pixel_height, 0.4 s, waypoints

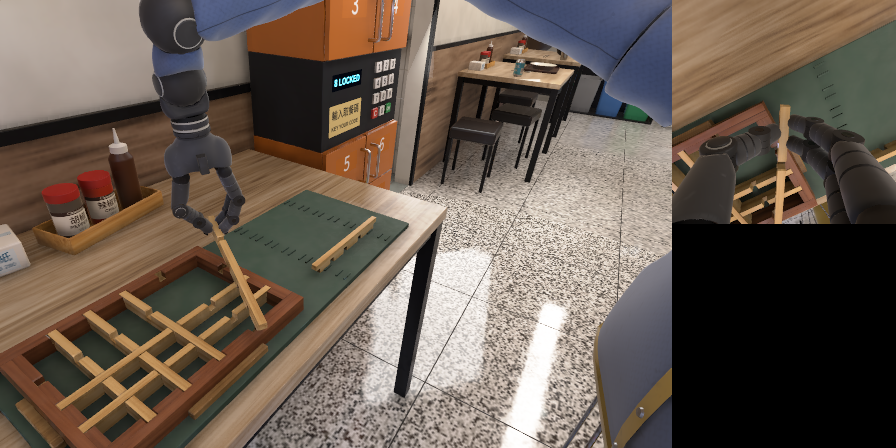R -221 388 660, 7 100 5, 89 -8 46, 6, tips 0 -15 176, 15 13 178, -15 13 177. Base. Camera 489, 2 50 86, 100 -4 0

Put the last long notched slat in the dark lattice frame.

R215229101500571500494t500526486i500479490m500480491 B500500500
